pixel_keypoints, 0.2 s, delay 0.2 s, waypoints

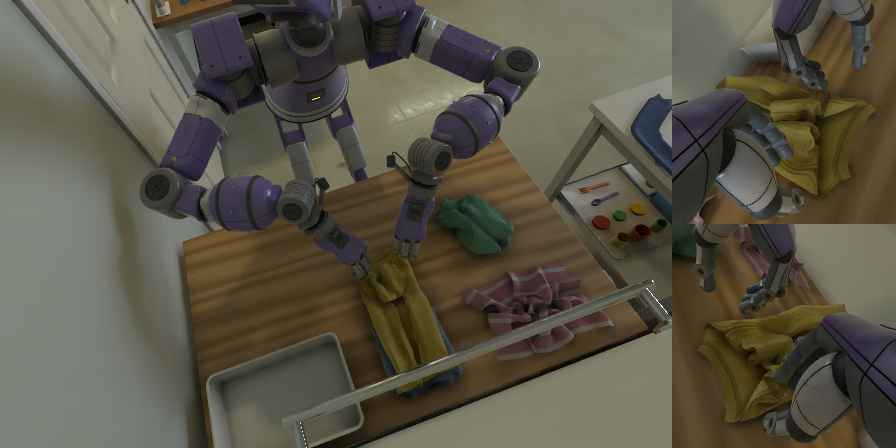R 40 86 873, 13 51 85, 82 43 -37, 32, tips 15 23 125, 21 70 125, 4 71 125, -13 71 122. L 164 43 882, 11 50 86, 34 -83 45, 32, tips 15 -23 124, 21 -70 126, 4 -71 125, -13 -70 122. Base. Camera 872, -11 -49 -86

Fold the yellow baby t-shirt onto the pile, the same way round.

R511515513506543510523557514t500501500i500499500m500499500r500498500 L568484513568511510563534515t500500500i500500500m500501500r500501500 B499501501
